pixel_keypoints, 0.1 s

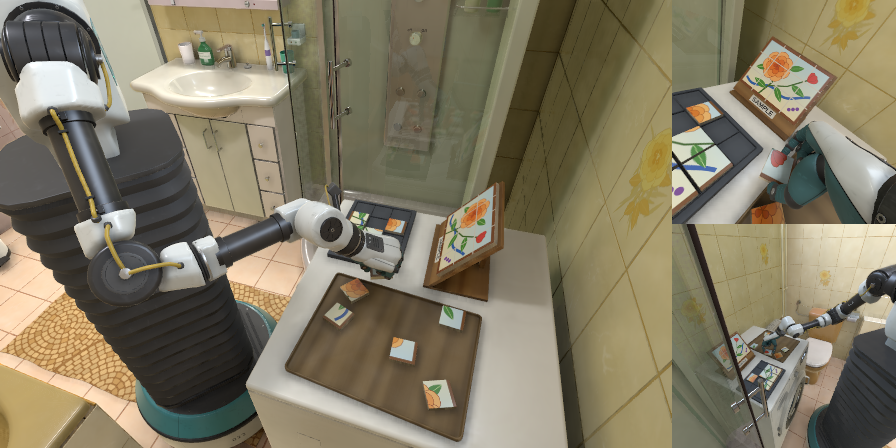R 100 93 811, 11 58 81, 99 -7 -9, 28, tips 15 16 124, 15 74 125, 7 45 63, -10 43 56, -22 42 51. Base. Camera 674, -4 -75 -66

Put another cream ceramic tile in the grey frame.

R551506521539555513554550523t501515498i502486497m500499500r500500500l501499500 B500500500
